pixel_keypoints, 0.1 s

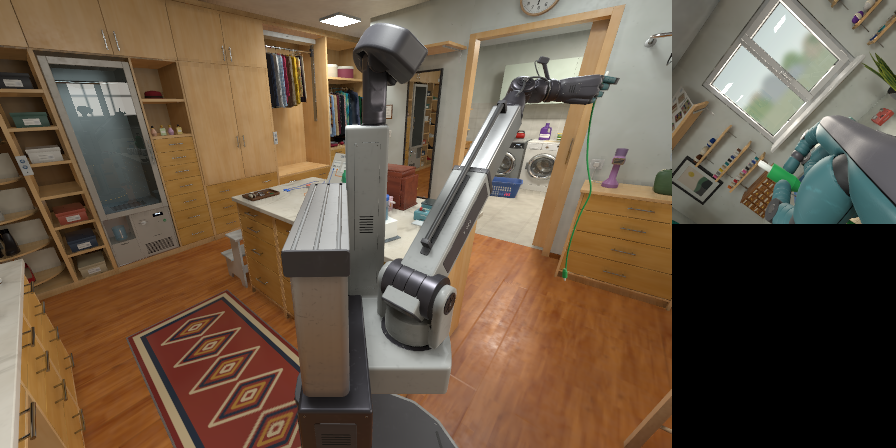R 802 -420 824, 93 -15 33, 36 35 -87, 0, tips 18 37 104, 19 61 104, 7 32 70, -8 29 64, -17 30 56. Base. Camera 1475, -3 -92 -39

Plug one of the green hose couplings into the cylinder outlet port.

R741277490t502514491i502488493m500500499r500500499l501500501 B500500500
